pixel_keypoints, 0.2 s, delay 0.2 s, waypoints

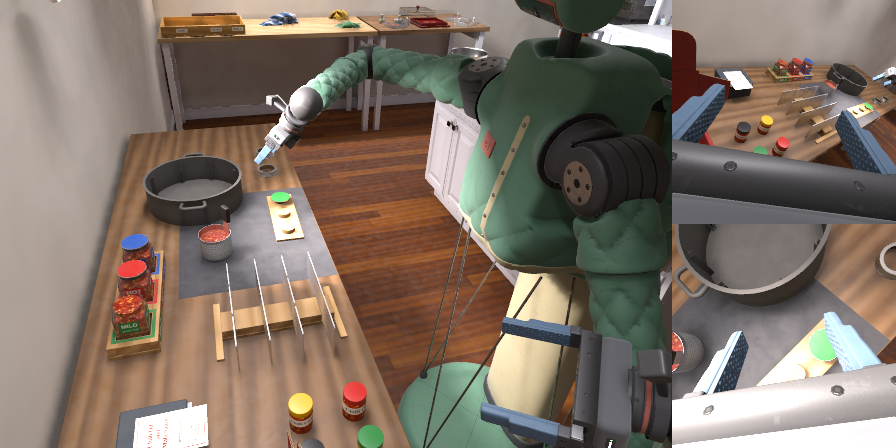R -199 -202 1349, -59 53 61, 35 -51 78, 76. L 189 161 529, -88 -11 46, 43 -61 67, 110. Base. Camera 784, 2 -83 -56

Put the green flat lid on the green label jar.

R459361527429408530446389527 L788757500 B500500500
